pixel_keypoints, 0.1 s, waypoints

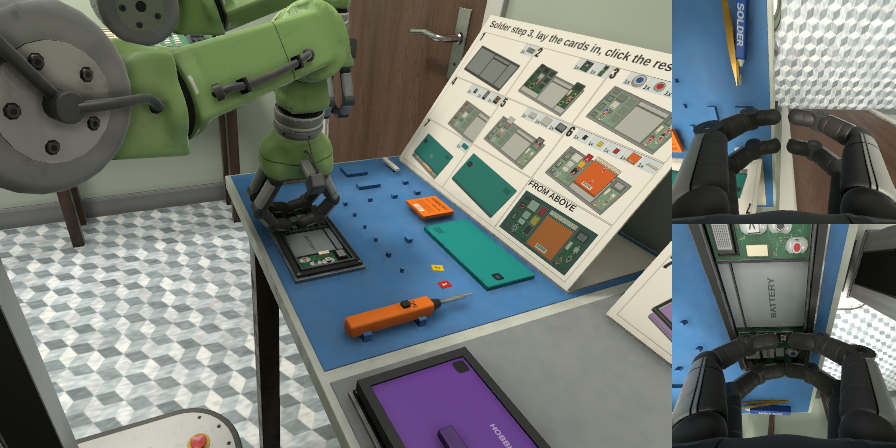R -65 -5 642, -13 75 65, -92 16 -36, 9, tips 19 -13 131, 18 13 131, -18 7 130, -18 -6 130. L -18 -198 822, -5 85 53, -38 -51 77, 6, tips 19 11 130, 18 -11 130, -18 -11 131, -18 11 130. Base. Camera 350, 6 -85 -53

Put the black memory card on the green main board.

R460389500462493499445496502t500501500i500499500m500499500r500501500 L492237501488337498491342503t500499500i500501500m500500500r500500500 B500500500
